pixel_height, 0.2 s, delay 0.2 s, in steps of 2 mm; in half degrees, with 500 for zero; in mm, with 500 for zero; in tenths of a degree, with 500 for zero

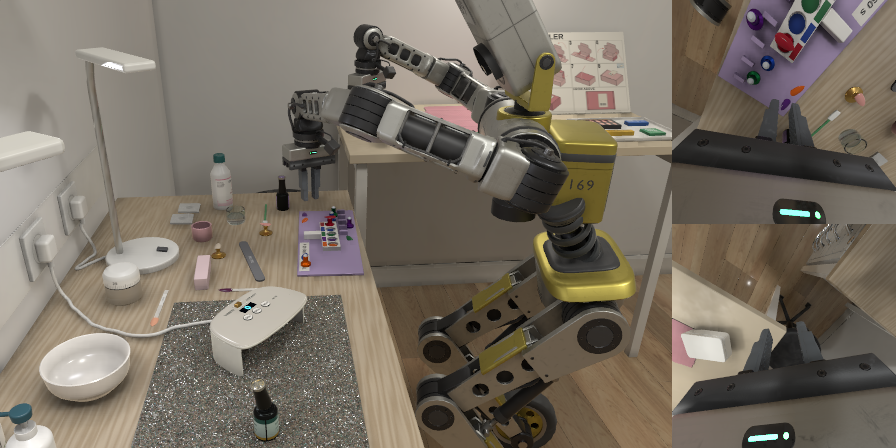R 82 395 1553, 0 100 0, -62 0 -78, 35. L -60 499 1256, 0 100 0, -90 0 -45, 16. Base. Camera 1314, 0 42 91, 100 0 0

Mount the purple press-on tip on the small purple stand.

L304193405500537501500 B500500500
